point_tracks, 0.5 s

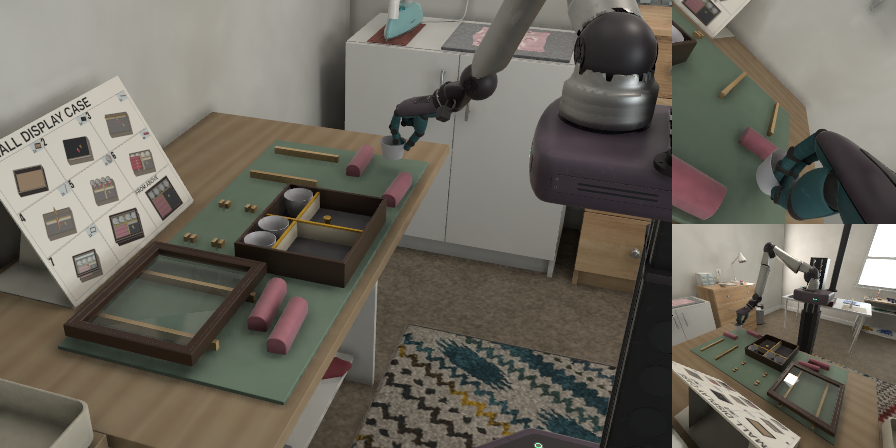R 152 -180 1790, -16 72 67, -88 -42 24, 1, tips 15 39 125, 23 55 125, 7 54 126, -10 41 57, -22 41 52. Base. Camera 1599, 0 -87 -49
0: (414.9, 98.0, 1.709)
1: (407.1, 144.3, 1.787)
2: (398.7, 140.7, 1.792)
3: (0.015, 0.039, 0.125)
4: (0.023, 0.055, 0.125)
5: (0.007, 0.054, 0.126)
6: (-0.010, 0.041, 0.057)
7: (-0.022, 0.041, 0.052)
base: (0.000, 0.000, 0.000)

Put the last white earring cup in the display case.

0: (393.8, 93.3, 1.648)
1: (383.7, 142.0, 1.723)
2: (374.7, 139.4, 1.724)
3: (0.016, 0.048, 0.121)
4: (0.023, 0.051, 0.123)
5: (0.006, 0.049, 0.124)
6: (-0.010, 0.042, 0.056)
7: (-0.021, 0.042, 0.051)
